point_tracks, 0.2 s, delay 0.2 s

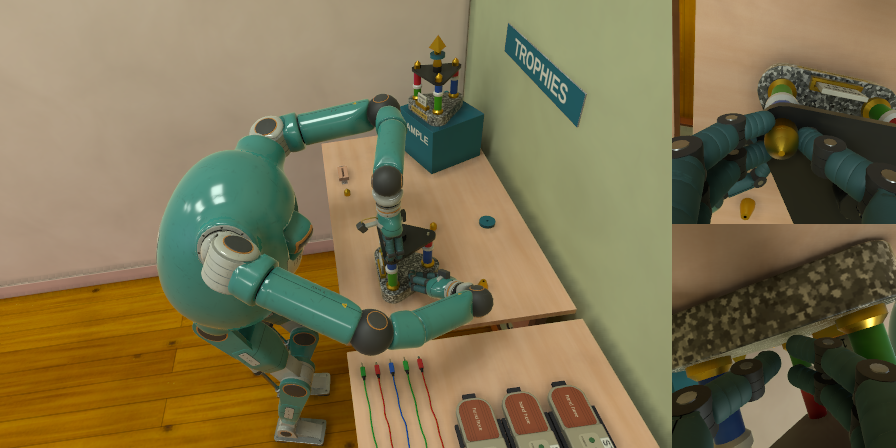R 227 146 1297, -45 -15 88, -89 17 -42, 3, tips 0 -11 146, 12 10 147, -12 10 147. L 144 74 1220, 11 74 67, -23 -63 74, 14, tips 0 16 146, 12 -14 146, -12 -15 147. Base. Camera 1056, -11 -74 -66
0: (444.5, 287.0, 1.191)
1: (419.6, 274.3, 1.302)
2: (412.8, 276.1, 1.292)
3: (0.000, -0.011, 0.146)
4: (0.012, 0.010, 0.147)
5: (-0.012, 0.010, 0.147)
10: (388.0, 217.3, 1.139)
11: (387.7, 247.0, 1.232)
12: (391.8, 255.7, 1.207)
13: (0.000, 0.016, 0.146)
14: (0.012, -0.014, 0.146)
15: (-0.012, -0.015, 0.147)
base: (0.000, 0.000, 0.000)

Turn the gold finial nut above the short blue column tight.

0: (444.4, 288.2, 1.194)
1: (419.7, 275.4, 1.305)
2: (412.8, 277.2, 1.295)
4: (0.012, 0.010, 0.146)
5: (-0.012, 0.010, 0.146)
10: (387.8, 217.6, 1.138)
11: (385.3, 247.3, 1.232)
12: (393.8, 255.9, 1.205)
13: (0.000, 0.019, 0.146)
14: (0.012, -0.017, 0.146)
15: (-0.012, -0.018, 0.147)
